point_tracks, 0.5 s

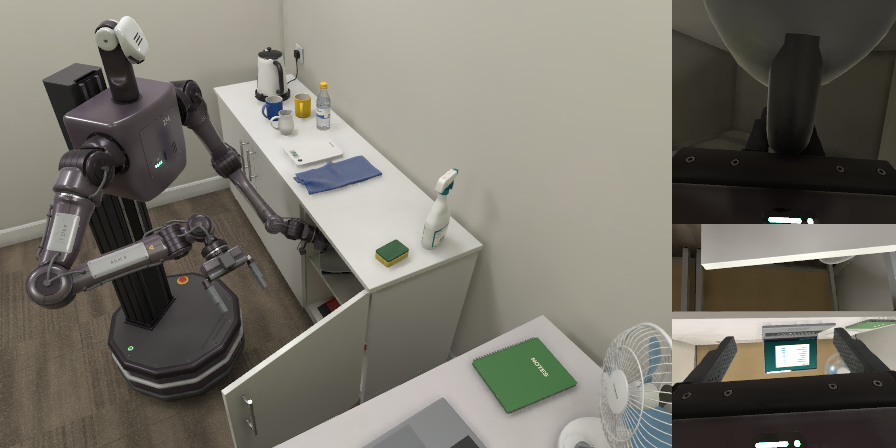R -236 184 1218, 55 83 -8, 73 -42 54, 110. L 33 76 1853, 93 26 26, -3 -63 77, 25. Camera 1802, 2 -77 -64
0: (218.0, 255.5, 1.228)
1: (220.9, 308.2, 1.183)
2: (263.3, 282.5, 1.253)
10: (314.6, 234.6, 1.823)
11: (343.3, 238.8, 1.871)
12: (343.9, 246.4, 1.836)

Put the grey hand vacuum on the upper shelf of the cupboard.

0: (217.9, 255.7, 1.228)
1: (220.7, 308.3, 1.183)
2: (263.2, 282.6, 1.253)
10: (319.3, 238.2, 1.840)
11: (347.6, 243.3, 1.883)
12: (348.1, 246.7, 1.867)
